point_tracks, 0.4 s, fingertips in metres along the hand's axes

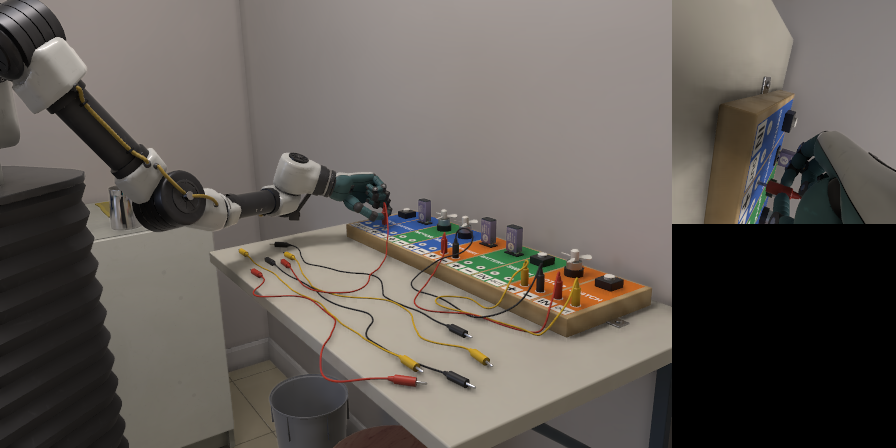R 111 -15 1274, 74 56 -36, 58 -27 77, 1, tips 18 35 107, 19 57 108, 7 44 65, -10 42 58, -22 41 52. Base. Camera 1261, -5 -96 -28
0: (345.1, 185.6, 1.317)
1: (384.8, 217.1, 1.266)
2: (389.7, 214.6, 1.282)
3 thumb: (0.018, 0.035, 0.107)
4 index: (0.019, 0.057, 0.108)
5 middle: (0.007, 0.044, 0.065)
6 ring: (-0.010, 0.042, 0.058)
7 little: (-0.022, 0.041, 0.052)
base: (0.000, 0.000, 0.000)

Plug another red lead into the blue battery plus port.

0: (344.9, 186.7, 1.318)
1: (384.7, 218.2, 1.267)
2: (389.5, 215.7, 1.282)
3 thumb: (0.019, 0.045, 0.102)
4 index: (0.020, 0.049, 0.104)
5 middle: (0.007, 0.045, 0.064)
6 ring: (-0.010, 0.043, 0.056)
7 little: (-0.022, 0.042, 0.052)
